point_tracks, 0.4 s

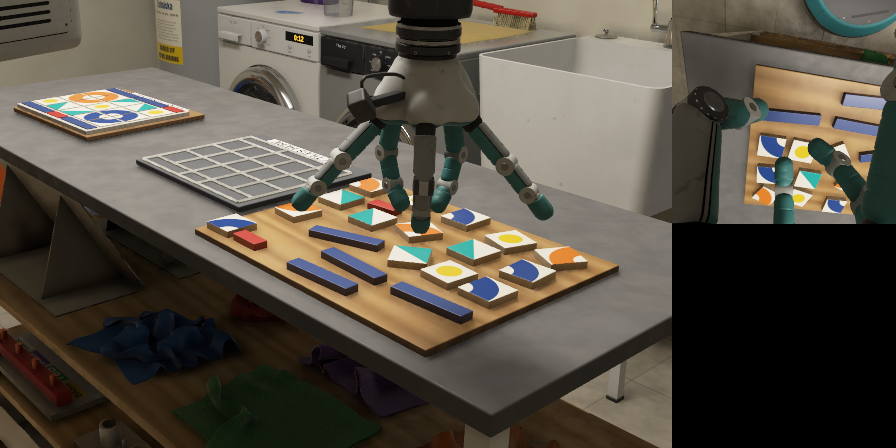R 82 -17 883, -1 93 35, 7 -35 93, 48, tips 0 -35 146, 113 -36 129, 18 25 146, -18 25 146, -113 -36 129. Base. Camera 436, 1 -93 -36
0: (425.0, 84.4, 0.841)
1: (419.7, 217.7, 0.851)
2: (418.5, 194.4, 0.915)
3: (0.000, -0.035, 0.146)
4: (0.113, -0.036, 0.129)
5: (0.018, 0.025, 0.146)
6: (-0.018, 0.025, 0.146)
7: (-0.113, -0.036, 0.129)
base: (0.000, 0.000, 0.000)

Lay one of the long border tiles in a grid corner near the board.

0: (429.0, 109.5, 0.865)
1: (416.7, 237.6, 0.878)
2: (429.7, 215.3, 0.937)
3: (0.000, -0.031, 0.147)
4: (0.113, -0.037, 0.129)
7: (-0.113, -0.037, 0.129)
